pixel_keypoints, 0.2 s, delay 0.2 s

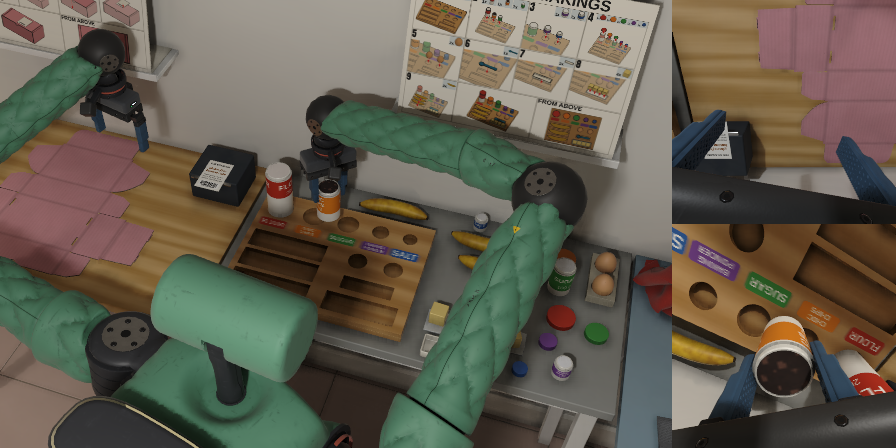R -16 -69 1749, 0 69 73, -92 28 -26, 51. L -452 -187 1700, -1 68 73, -85 -39 35, 110. Camera 1359, 1 -68 -73

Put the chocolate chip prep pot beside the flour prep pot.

R477392520490446519465459519 L275298500
